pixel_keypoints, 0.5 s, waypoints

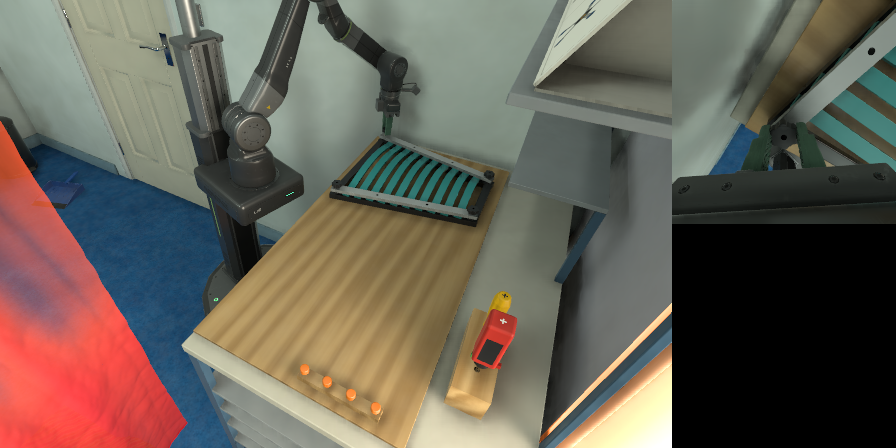R 183 -343 1392, -1 74 67, 16 66 -73, 28. Base. Camera 745, 1 -74 -67

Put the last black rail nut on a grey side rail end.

R551312501547357493549361508 B500500500
